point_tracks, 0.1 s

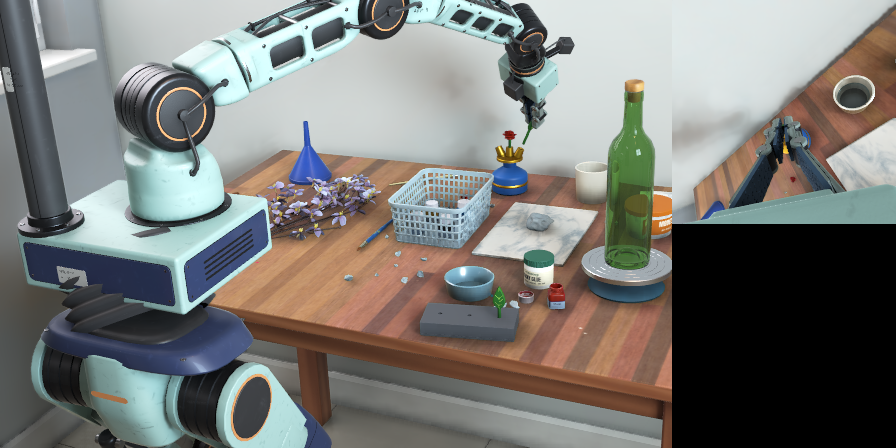R 389 -210 1964, 24 45 86, 66 57 -48, 4. Base. Camera 745, -7 -92 -38
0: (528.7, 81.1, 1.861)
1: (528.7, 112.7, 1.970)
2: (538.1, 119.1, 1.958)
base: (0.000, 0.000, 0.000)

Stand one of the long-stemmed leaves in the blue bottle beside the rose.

0: (528.8, 80.9, 1.860)
1: (529.7, 113.0, 1.969)
2: (537.5, 118.4, 1.959)
